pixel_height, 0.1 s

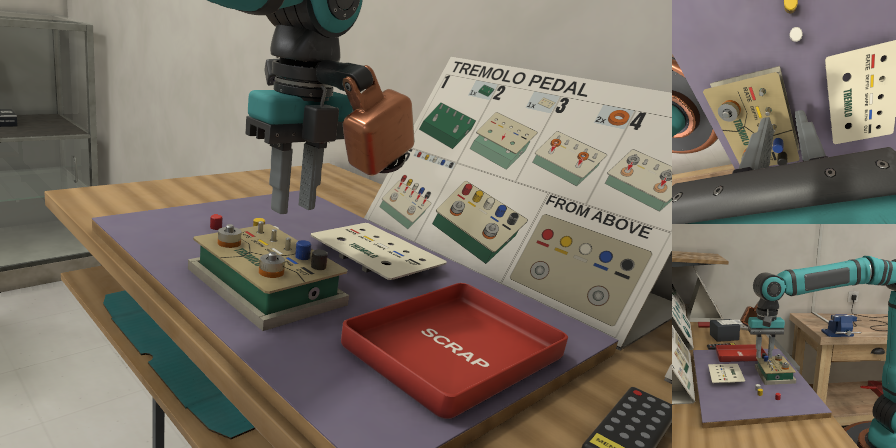R -26 206 634, 0 100 0, 77 0 64, 28. Camera 312, 4 34 94, 99 -11 0

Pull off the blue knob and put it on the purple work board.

R303214106500500500500
